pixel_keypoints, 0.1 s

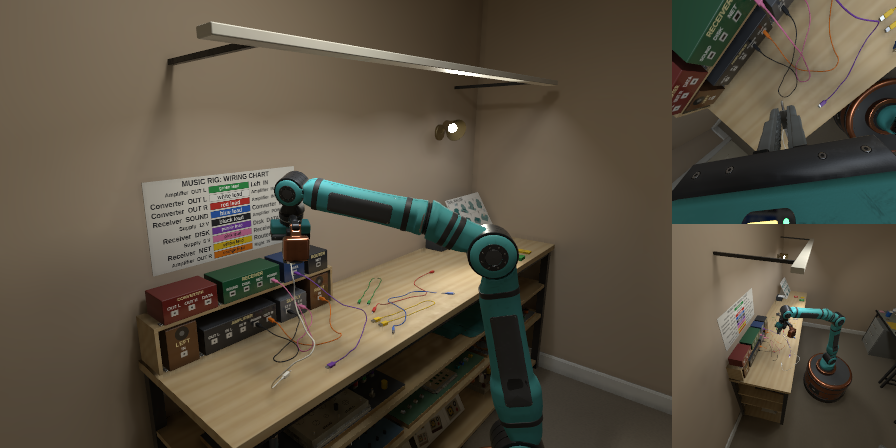R -142 102 1266, -10 89 44, 97 -1 24, 10. Camera 733, -1 -97 -24

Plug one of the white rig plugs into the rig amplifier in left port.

R454536527446583532452581533
